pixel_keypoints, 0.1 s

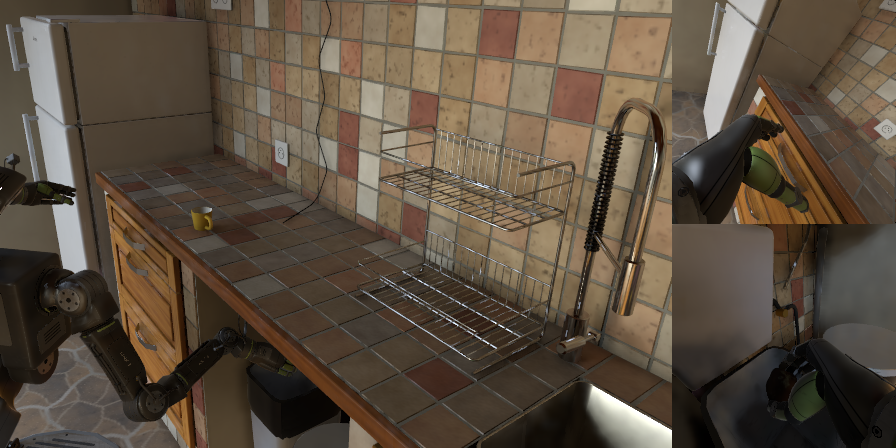R -142 418 1770, 43 44 79, 86 6 -51, 47, tips 15 13 124, 21 75 125, 4 74 126, -12 68 122, -27 71 109. L -805 -83 1745, 86 27 44, 35 33 -88, 96, tips 15 12 123, 21 -106 124, 4 -106 125, -13 -107 122, -28 -104 102. Camera 1578, 2 -93 -38

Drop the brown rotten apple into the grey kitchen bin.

R433685502447698500460703504t500501500i500500500r500500500l500500500 L193440500235466500237450500
